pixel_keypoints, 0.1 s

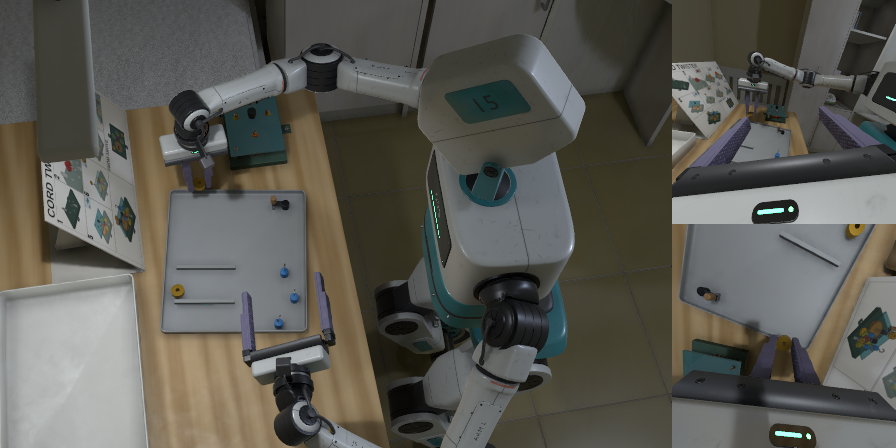R -294 -89 2033, -5 49 87, -96 22 -18, 27. L -96 120 1716, -12 -81 57, 95 -27 -18, 128. Base. Camera 1814, 5 -49 -87

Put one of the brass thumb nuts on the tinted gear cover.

R362380499375423499357432498 L453685500485582500409613500 B500500500
